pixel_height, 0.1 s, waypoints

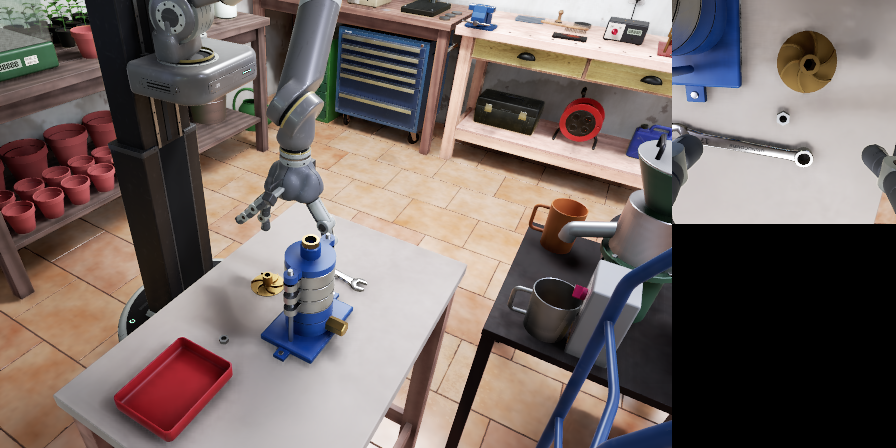R -56 611 820, 0 100 0, -86 0 50, 135, tips 0 -81 176, 30 122 159, 0 78 178, -30 125 157. Camera 713, 3 58 82, 100 -5 0

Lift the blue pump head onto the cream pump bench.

R296208173500499501479t500509500i500504496m500485500r500501500
